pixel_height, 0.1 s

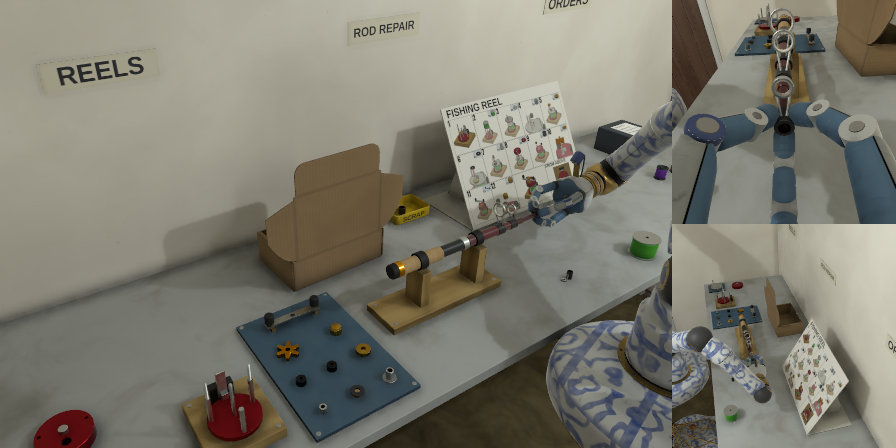R 432 592 1044, -84 11 -54, -40 54 74, 9, tips 0 -13 146, 12 6 146, -11 6 146. Base. Camera 703, -1 51 86, 100 1 0

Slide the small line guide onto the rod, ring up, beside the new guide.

R537212110499500501491t500515492i482488488m517491490 B500500500
